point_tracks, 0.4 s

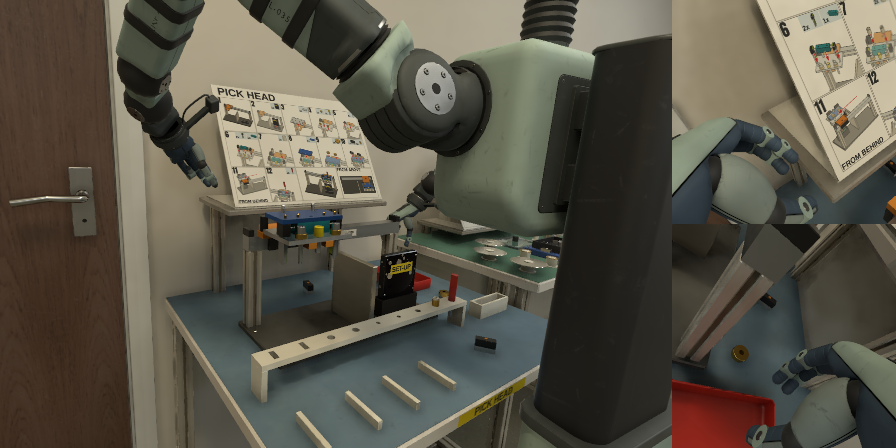R 179 54 1117, -3 99 16, -100 -2 -6, 41, tips 12 13 105, 19 66 106, 5 66 105, -8 34 55. L -251 -87 769, 46 77 43, 47 20 -86, 30, tips 12 -18 104, 20 -61 105, 6 -61 105, -9 -34 55. Base. Camera 401, 5 -98 -21
0: (398.7, 200.6, 1.098)
1: (406.6, 241.8, 1.119)
2: (386.0, 241.4, 1.116)
3: (0.012, 0.013, 0.105)
4: (0.019, 0.066, 0.106)
5: (0.005, 0.066, 0.105)
6: (-0.008, 0.034, 0.055)
10: (171.2, 127.3, 0.717)
11: (212.5, 181.2, 0.747)
12: (207.7, 178.6, 0.791)
13: (0.012, -0.018, 0.104)
14: (0.020, -0.061, 0.105)
15: (0.006, -0.061, 0.105)
16: (-0.009, -0.034, 0.055)
base: (0.000, 0.000, 0.000)

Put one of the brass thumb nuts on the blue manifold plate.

0: (384.9, 218.5, 1.078)
1: (391.1, 259.7, 1.107)
2: (370.7, 259.4, 1.094)
3: (0.012, 0.012, 0.105)
6: (-0.008, 0.033, 0.055)
10: (171.4, 127.1, 0.717)
11: (212.7, 181.1, 0.747)
12: (207.9, 178.5, 0.790)
